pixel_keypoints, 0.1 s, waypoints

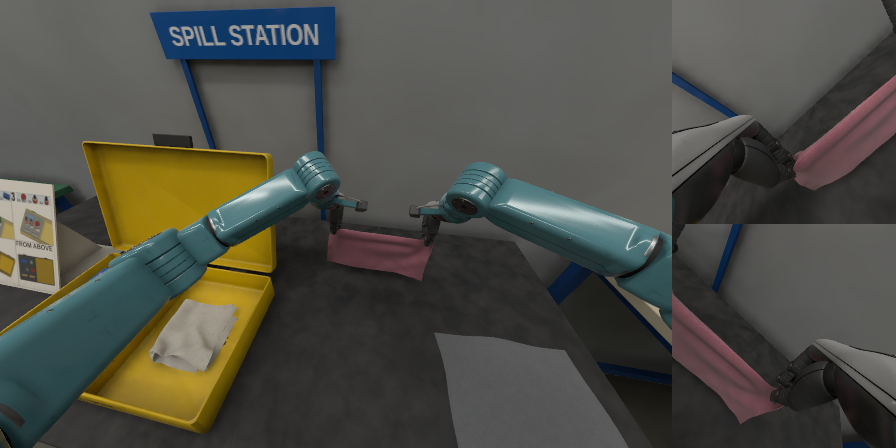R 229 38 562, 0 80 60, 19 -59 78, 0, tips 15 40 125, 22 51 126, 4 48 125. L -1 11 597, 0 80 61, -18 60 -78, 0, tips 13 -41 124, 21 -46 124, 6 -47 124. Base. Camera 529, 0 -80 -60

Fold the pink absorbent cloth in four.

R602479466588545469587536470t504534483i497477488m501490494 L494464468494526471495520471t507468484i497521489m499508496 B500500500
